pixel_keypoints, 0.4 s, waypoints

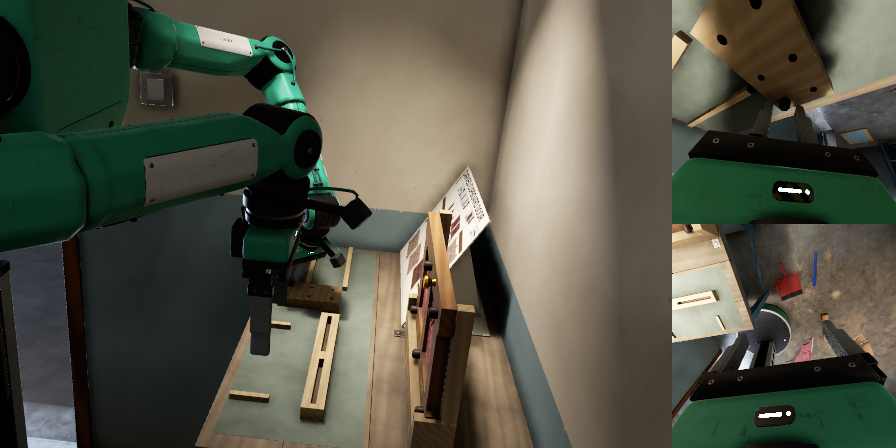R -76 107 777, -8 93 35, -8 35 -93, 110. L -104 123 1560, -34 71 62, -76 18 -62, 32. Base. Camera 1519, 7 -93 -35

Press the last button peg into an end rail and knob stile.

R438492499 L470527501450581508457578495 B500500500
